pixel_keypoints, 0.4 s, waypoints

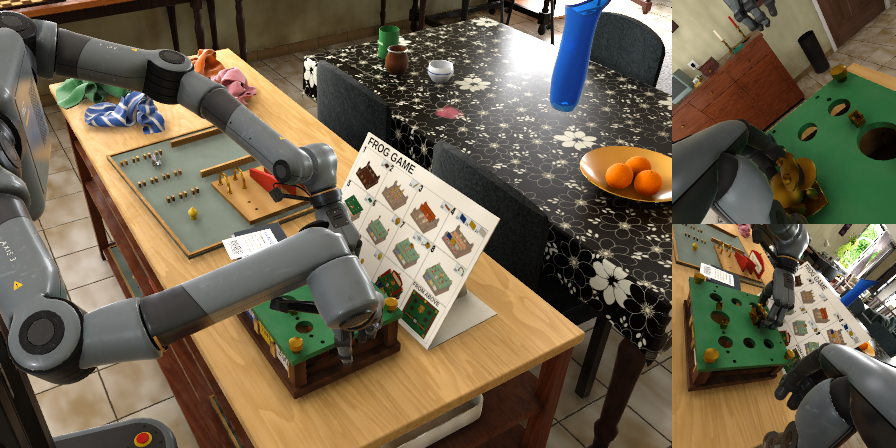R 23 183 1022, 0 81 58, 27 -56 78, 33, tips 16 22 123, 26 71 124, 6 71 124, -13 40 67. L -1 96 1327, 1 81 58, -51 -50 70, 44, tips 16 -15 123, 26 -75 125, 6 -76 124, -13 -42 56. Base. Camera 983, -1 -82 -58

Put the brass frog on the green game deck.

R515588500t500500500i500501500m500500501r500500500 L498499502492563498505583505t501480497i499510499m500509498r500500500 B500500499
